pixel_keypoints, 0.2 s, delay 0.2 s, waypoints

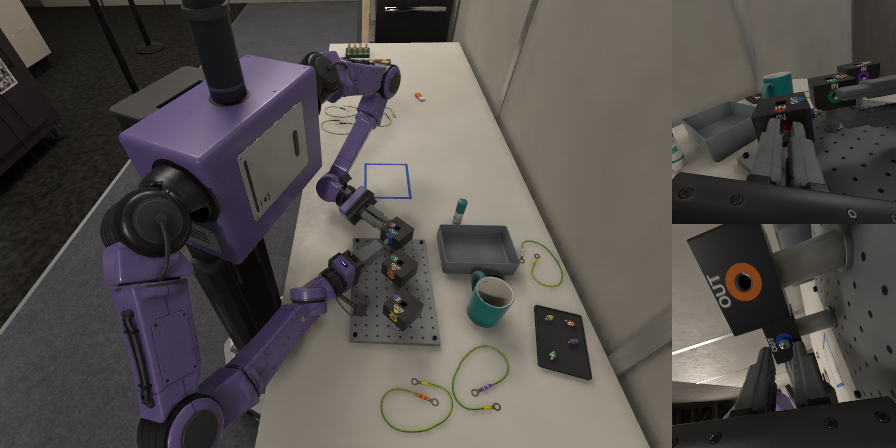R 96 64 856, 75 -50 43, -6 60 80, 21. L 125 0 915, 66 53 -53, -68 72 -14, 11. Base. Camera 756, -3 -68 -73

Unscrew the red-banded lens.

R503579498539531500537544500 L514465501542500496548496506 B500500500
